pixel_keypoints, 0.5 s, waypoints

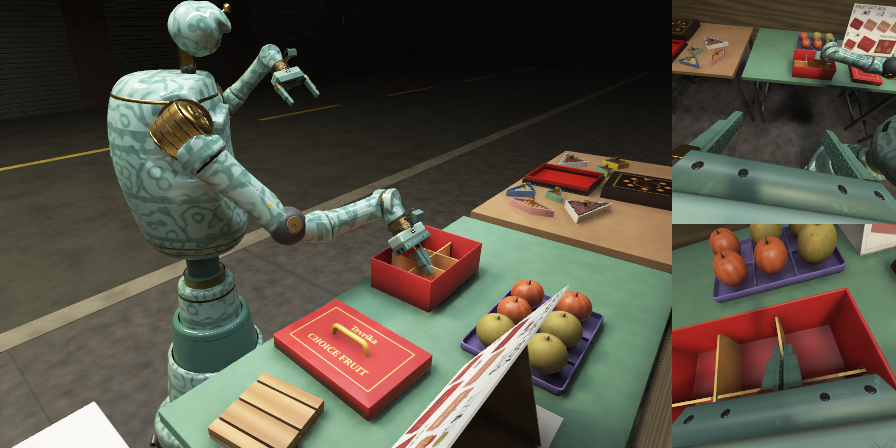R 245 120 1122, 53 84 -14, -67 31 -67, 2. L -115 -450 1526, 61 77 -19, -71 42 -57, 110. Base. Camera 637, -1 -91 -41

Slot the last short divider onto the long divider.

R567514503596566510586576497 B500500500
